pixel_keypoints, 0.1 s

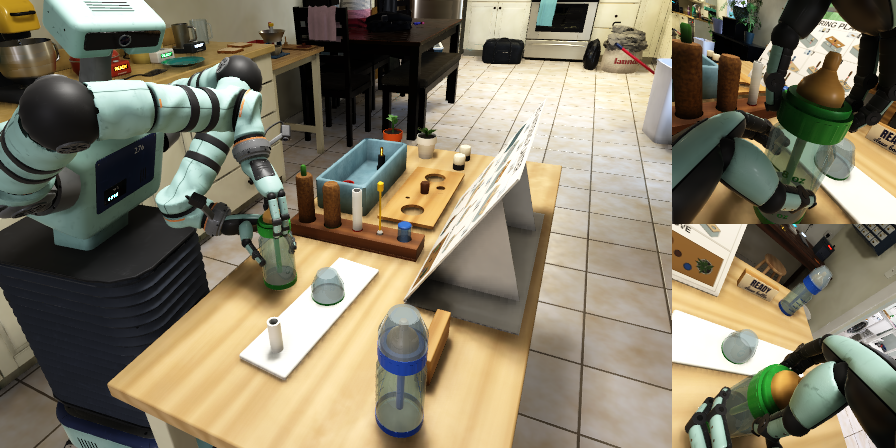R -106 -3 807, 4 86 51, 40 45 -80, 54, tips 11 6 105, 18 71 106, 3 72 105. L -110 54 842, 58 75 -32, -76 35 -54, 53, tips 13 -8 104, 19 -73 105, 3 -74 105. Base. Camera 1331, -4 -86 -51

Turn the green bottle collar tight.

R431401500433482502446512496t500498500i500502500m500502500 L406471499426552505453533495t504453483i499533493m500518496 B500500500
